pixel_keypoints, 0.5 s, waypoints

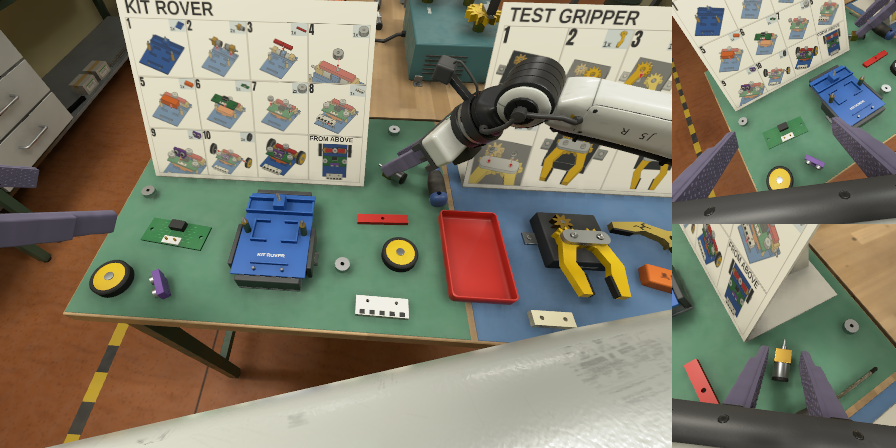R 118 -119 597, -43 14 89, 67 -61 41, 42. L -315 -29 355, 32 -8 95, 88 39 -26, 128. Base. Head -11 56. Camera 471, 0 -56 -83

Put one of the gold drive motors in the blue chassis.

R596378533550416541557407513 L098460499 B500500500
